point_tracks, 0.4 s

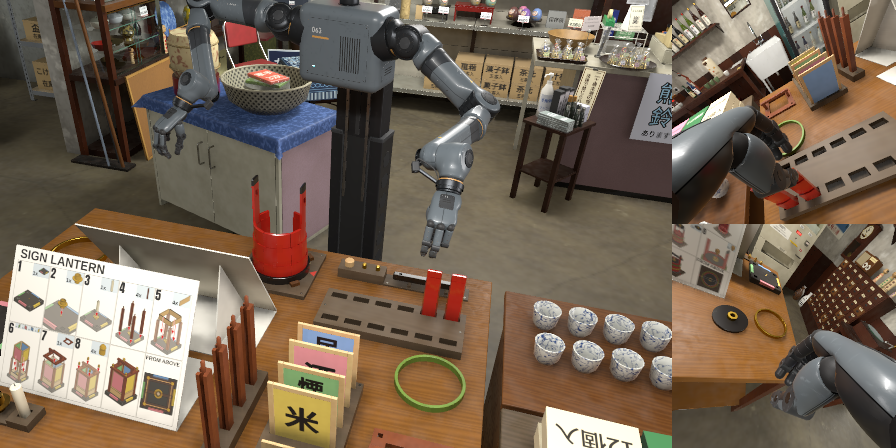R -510 -224 1755, -4 86 51, -74 32 -59, 17, tips 17 30 123, 25 64 125, 6 63 125, -13 40 67. L 218 55 1336, -16 87 47, 17 -45 88, 22, tips 17 -28 123, 25 -66 124, 6 -66 125, -13 -40 67. Base. Camera 938, 4 -86 -51
0: (166.8, 114.1, 1.694)
1: (176.5, 149.5, 1.766)
2: (165.8, 152.4, 1.745)
3: (0.017, 0.030, 0.123)
4: (0.025, 0.064, 0.125)
5: (0.006, 0.063, 0.125)
6: (-0.013, 0.040, 0.067)
10: (439.8, 201.4, 1.279)
11: (427.3, 241.9, 1.354)
12: (426.9, 250.5, 1.317)
13: (0.017, -0.028, 0.123)
14: (0.025, -0.066, 0.124)
15: (0.006, -0.066, 0.125)
16: (-0.013, -0.040, 0.067)
base: (0.000, 0.000, 0.000)

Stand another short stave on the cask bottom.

0: (166.8, 114.0, 1.694)
1: (176.4, 149.4, 1.767)
2: (165.7, 152.3, 1.745)
10: (447.6, 217.0, 1.278)
11: (436.6, 256.8, 1.353)
12: (434.7, 265.5, 1.317)
15: (0.006, -0.066, 0.124)
16: (-0.013, -0.040, 0.066)
